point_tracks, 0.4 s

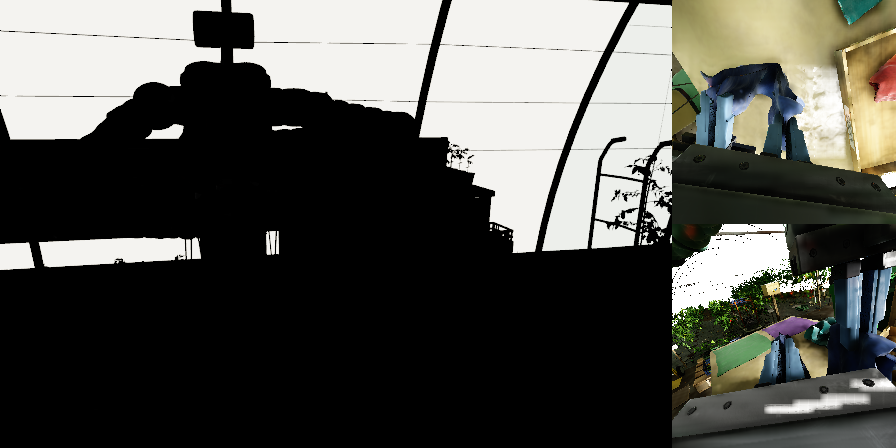R -215 24 1223, 93 12 -35, -36 21 -91, 6. L -253 36 1148, -1 97 22, -32 21 -93, 7. Base. Camera 1282, 1 -97 -23
0: (213.3, 226.5, 1.264)
1: (254.8, 231.1, 1.235)
2: (249.5, 233.4, 1.211)
10: (229.1, 188.9, 1.121)
11: (228.2, 239.0, 1.136)
12: (234.0, 236.3, 1.161)
base: (0.000, 0.000, 0.000)

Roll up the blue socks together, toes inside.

0: (213.6, 224.5, 1.253)
1: (255.3, 225.7, 1.221)
2: (250.3, 231.7, 1.201)
10: (233.8, 182.8, 1.129)
11: (232.7, 232.6, 1.144)
12: (238.9, 230.0, 1.169)
